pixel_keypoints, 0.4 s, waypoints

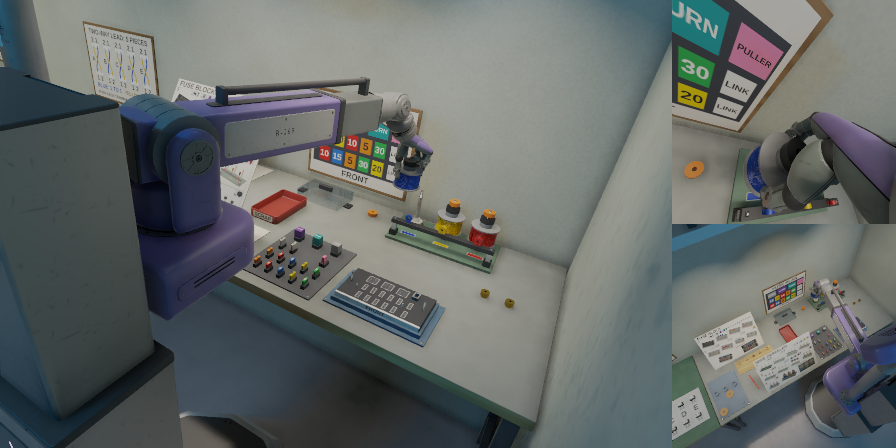R 209 -148 1251, -10 87 49, 83 -20 52, 67, tips 16 8 123, 24 93 122, 6 86 123, -8 29 65, -17 31 56. Base. Camera 656, 10 -86 -49

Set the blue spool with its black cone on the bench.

R542400522530462519542451524t504551482i497479501m500469491r500500499l500500501 B500500500
